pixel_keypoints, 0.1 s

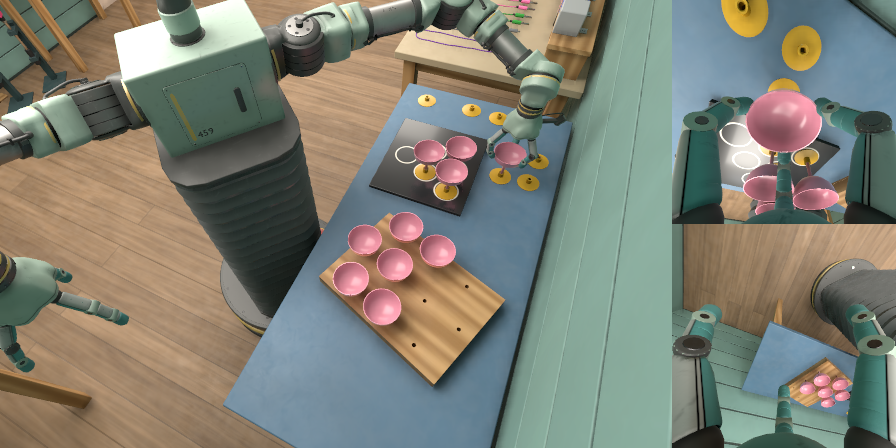R -417 148 616, 8 54 84, 53 -74 42, 142, tips 0 -82 147, 71 41 147, -71 41 147. L 485 -197 1093, 7 54 84, 49 71 -50, 75, tips 0 45 146, 40 -23 147, -40 -23 146. Base. Camera 952, -8 -54 -84

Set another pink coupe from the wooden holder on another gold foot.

R177593500191707500275578500 L686345501682407505662381498t500486497i484509497m517510496 B500500500
